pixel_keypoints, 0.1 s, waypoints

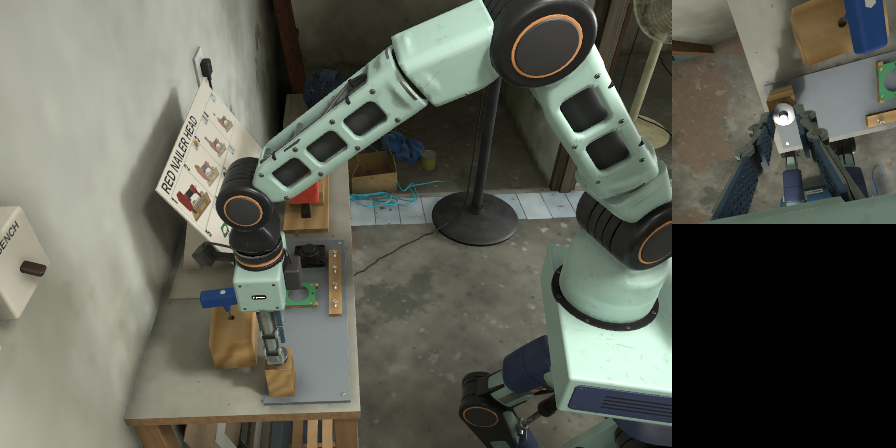R -92 179 826, 4 77 64, -1 -64 77, 28. Base. Camera 783, -4 -77 -64

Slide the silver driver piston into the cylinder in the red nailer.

R429596502438697502440659502 B500500500
